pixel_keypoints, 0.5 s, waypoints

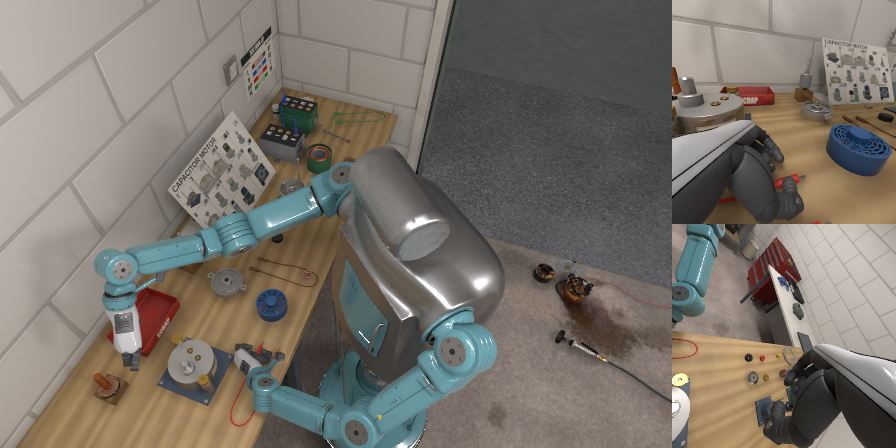R -453 291 1022, -23 64 73, 29 76 -58, 14, tips 17 26 106, 17 68 108, 6 43 74. L -233 371 1358, 21 -9 97, 95 26 -18, 14, tips 17 -27 107, 17 -67 108, 7 -43 74. Base. Camera 1323, 2 -61 -79

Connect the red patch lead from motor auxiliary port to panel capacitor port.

R293653500299683498299700502t500500500i500499500m500500500 L408709520427687519421684517t502486495i502512495m500500497
